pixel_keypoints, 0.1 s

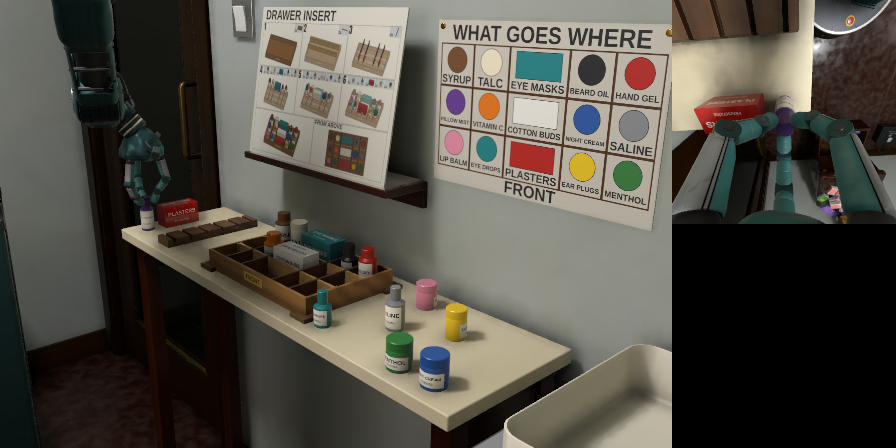R -443 -63 1636, 1 95 31, -100 4 -8, 19, tips 0 -17 153, 16 9 152, -15 9 152. Base. Camera 1335, -1 -95 -31

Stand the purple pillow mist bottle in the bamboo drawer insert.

R306383500315458500306459501t500509495i489493493m510494494 B500500500
